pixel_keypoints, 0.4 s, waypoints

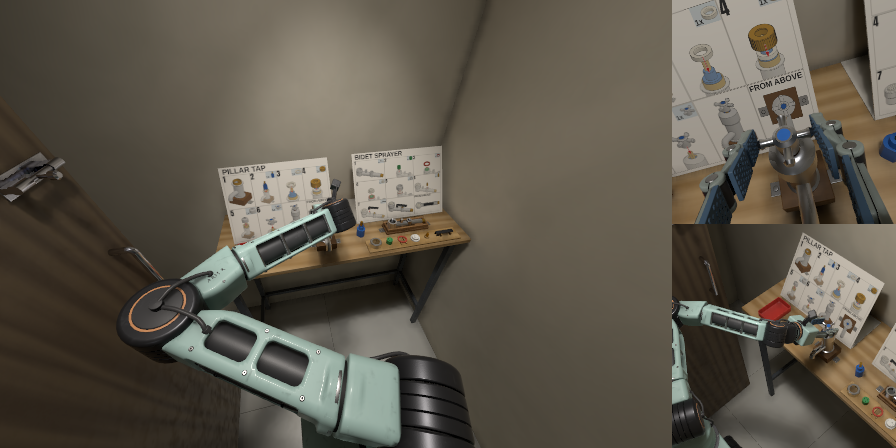R -41 -46 796, -17 -10 98, 98 -14 16, 58. Base. Camera 672, 0 -75 -67

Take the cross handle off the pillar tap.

R479485454467483462486479460 B500500500
